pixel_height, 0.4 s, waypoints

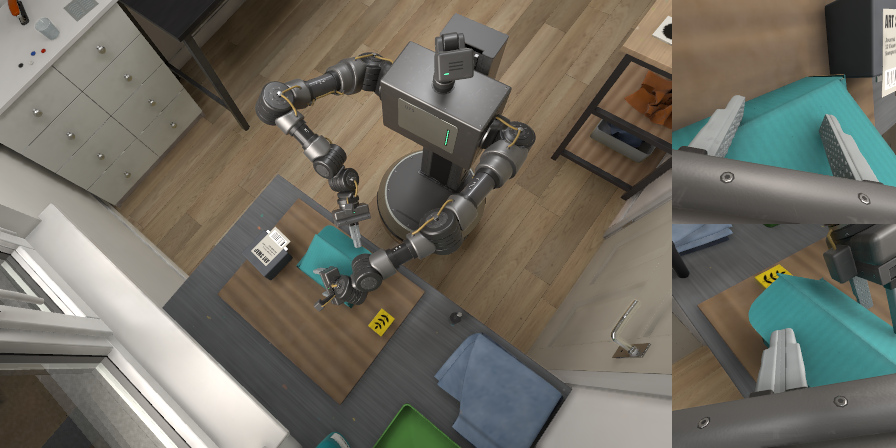R -122 1315 365, 14 53 -84, -93 -21 -29, 0. L -248 1377 253, -55 79 27, -30 -49 82, 72. Base. Camera 1478, -14 94 31, 99 14 0

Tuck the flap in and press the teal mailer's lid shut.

R354248136500499500501 L321281098500501500500 B500500500
